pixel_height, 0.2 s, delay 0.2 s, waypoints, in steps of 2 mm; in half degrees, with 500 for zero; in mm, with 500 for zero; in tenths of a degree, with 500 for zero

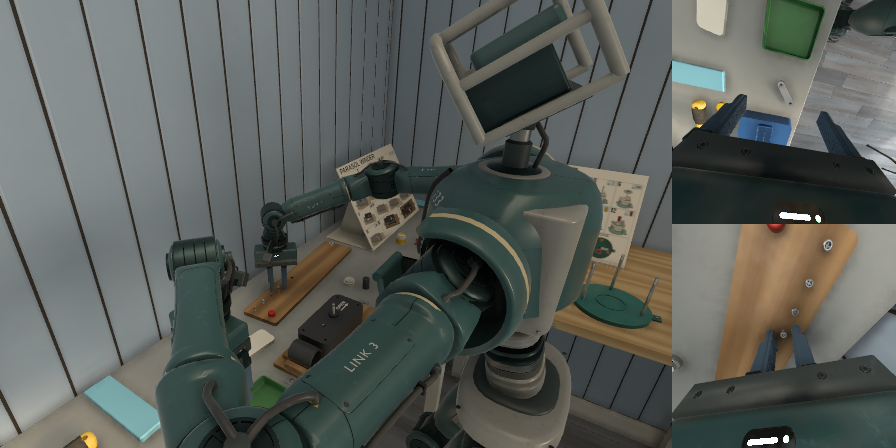R -156 617 903, 1 100 0, -99 1 -15, 22. L -173 466 426, 1 100 0, 85 0 -53, 99. Base. Camera 1494, 0 43 90, 100 -1 0

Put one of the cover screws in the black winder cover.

R277283439500500500478 L217380514499501500500 B500500500
